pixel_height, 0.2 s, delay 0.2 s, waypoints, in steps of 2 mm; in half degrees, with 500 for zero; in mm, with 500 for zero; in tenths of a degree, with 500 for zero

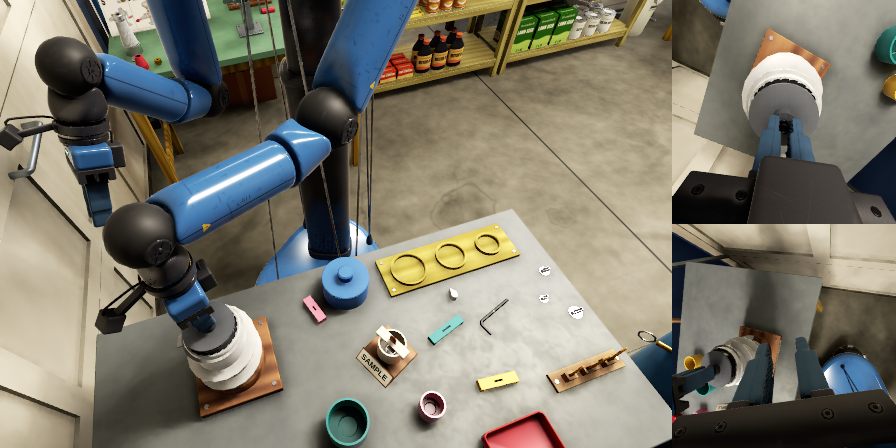R -399 485 400, -13 91 -40, -63 24 74, 27. L -232 579 260, 0 100 0, 58 0 -82, 12. Base. Camera 1620, -3 80 60, 100 3 0

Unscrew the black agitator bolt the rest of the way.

R099212567 L200316521500563500507 B500500500
